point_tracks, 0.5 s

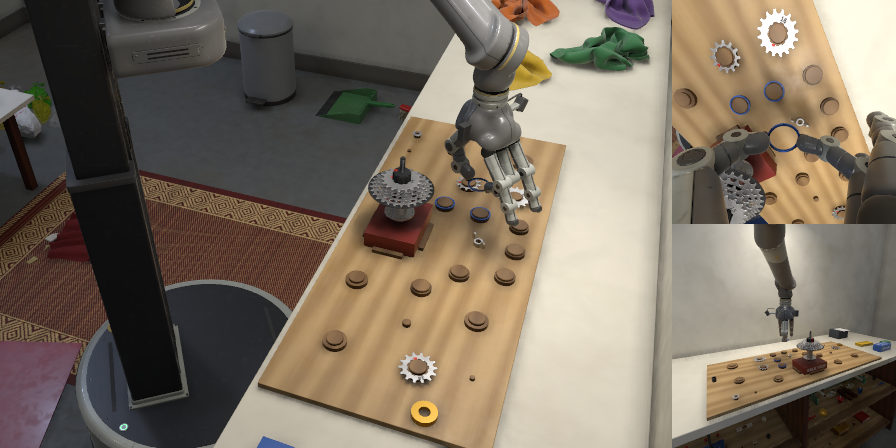R 268 -74 1343, 2 77 63, 60 50 -63, 31, tips 0 -29 158, 30 109 169, 0 25 160, -30 109 169. Base. Camera 924, -1 -77 -64
0: (485.2, 128.1, 1.267)
1: (468.5, 177.0, 1.359)
2: (488.2, 189.5, 1.327)
3: (0.000, -0.029, 0.158)
4: (0.030, 0.109, 0.169)
5: (0.000, 0.025, 0.160)
6: (-0.030, 0.109, 0.169)
base: (0.000, 0.000, 0.000)

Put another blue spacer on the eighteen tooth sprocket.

0: (434.6, 91.3, 1.218)
1: (422.6, 146.2, 1.305)
2: (436.2, 154.9, 1.283)
3: (0.000, -0.026, 0.156)
5: (0.000, 0.022, 0.158)
